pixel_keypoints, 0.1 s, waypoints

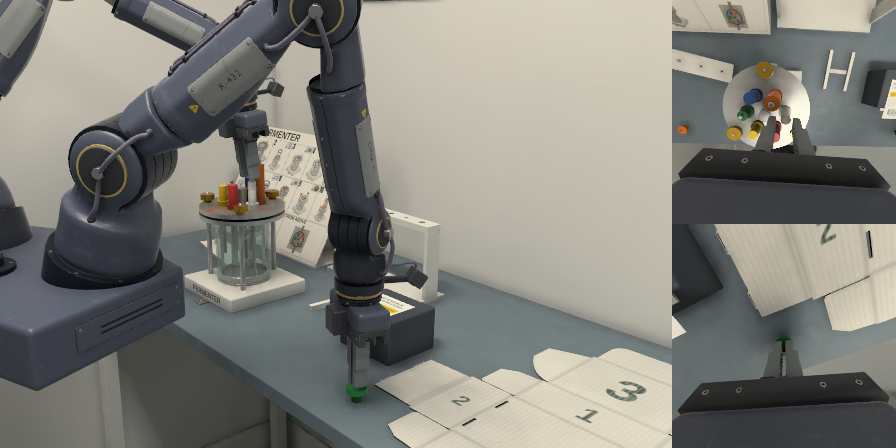R 32 221 1022, 0 96 28, 37 26 -89, 5. L -167 -101 1360, 9 94 34, 60 22 -77, 23. Base. Camera 1290, 0 -96 -27

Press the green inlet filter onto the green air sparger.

R522607502518718499523727503 L384311517399404519390399515 B500500500
